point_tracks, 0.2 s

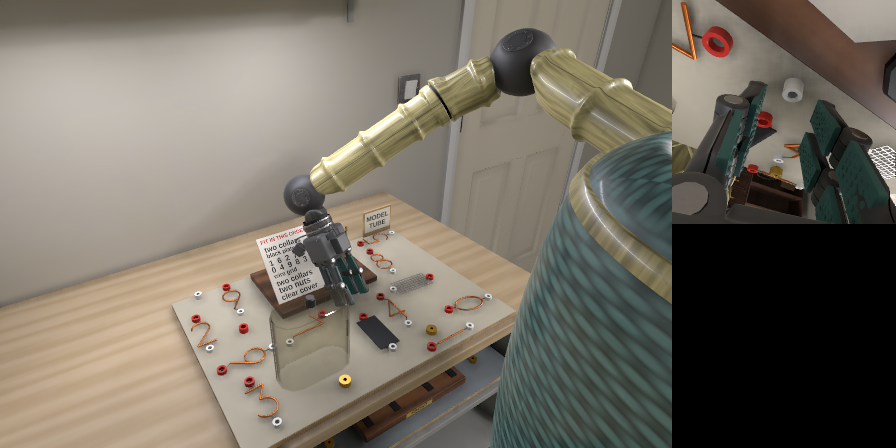R 29 147 962, 41 90 15, 61 -40 69, 40. Base. Camera 648, -2 -87 -49
0: (325.5, 241.3, 0.943)
1: (340.3, 297.8, 0.941)
2: (356.5, 284.0, 0.982)
base: (0.000, 0.000, 0.000)

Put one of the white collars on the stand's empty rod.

0: (325.7, 244.3, 0.947)
1: (340.5, 300.6, 0.945)
2: (356.6, 286.7, 0.986)
